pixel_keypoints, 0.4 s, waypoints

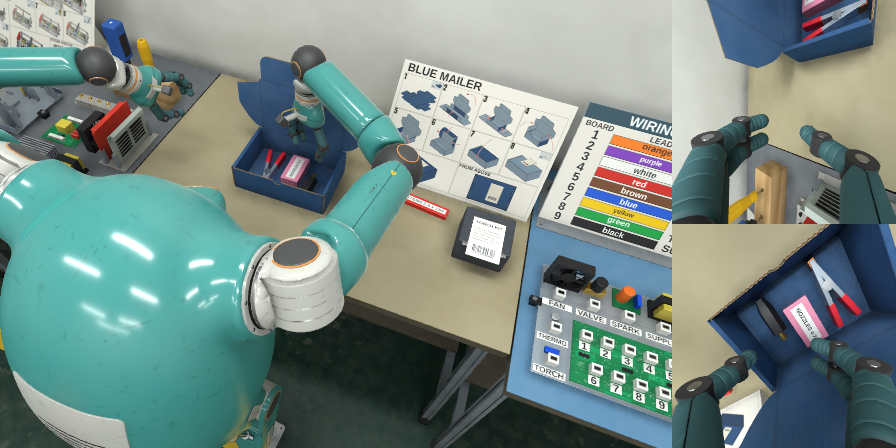R -67 -188 1132, -5 59 80, -62 -65 44, 58, tips 0 -38 145, 12 37 146, -12 37 146. L -375 -298 1126, 42 6 91, -31 95 8, 34, tips 0 26 145, 12 -25 147, -12 -25 146. Base. Camera 1734, 5 -59 -80

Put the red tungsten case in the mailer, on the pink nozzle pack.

R522351479522427473514390487t500499500i500500500m500500500 L307292500343334500350298500t500500500i500500500m500500500 B500500500
